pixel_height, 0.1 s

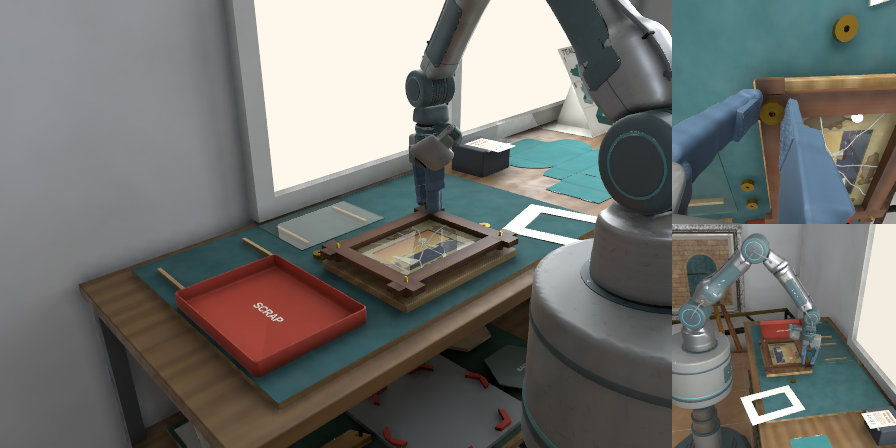R 178 484 1166, 2 100 -6, 35 -6 -94, 24. Base. Camera 557, -2 40 91, 100 6 0

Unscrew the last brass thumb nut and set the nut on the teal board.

R434204073499446500490 B500500500
